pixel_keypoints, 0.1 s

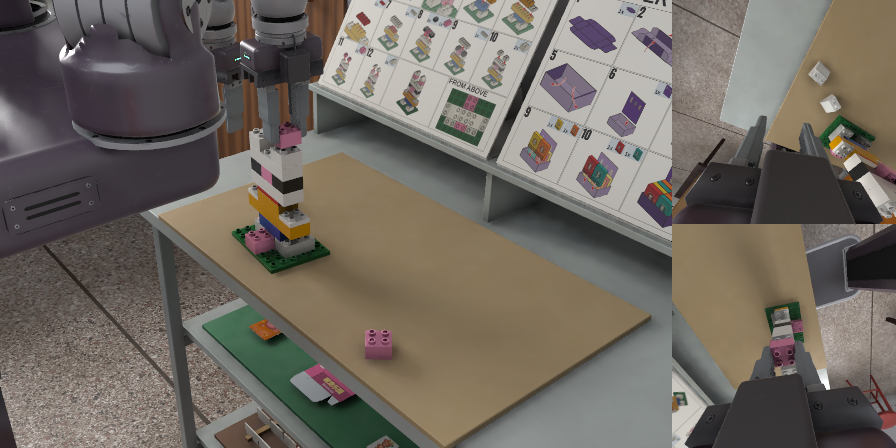R -68 -127 1096, 1 87 50, -85 27 -45, 30. L -182 -166 1302, 1 87 50, 79 29 -53, 48. Base. Camera 639, -1 -87 -50

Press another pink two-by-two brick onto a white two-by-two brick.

R444225500462352498435362502 L378232500 B500500500
